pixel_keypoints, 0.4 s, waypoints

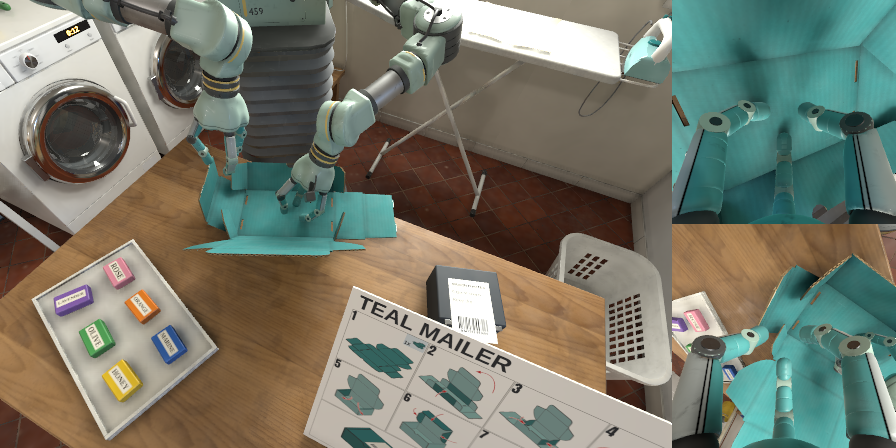R -230 -129 685, -22 68 70, 98 14 17, 38, tips 0 -27 147, 23 13 147, -23 13 147. L -95 -36 788, -43 65 62, -81 2 -59, 35, tips 0 25 147, 22 -12 147, -22 -12 146. Base. Camera 1466, 5 -58 -81

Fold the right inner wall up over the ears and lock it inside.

R386324499371402496403409501t500500500i500500500m500499500 L479411483441472470475468503t500512500i526485502m481483501 B500500500
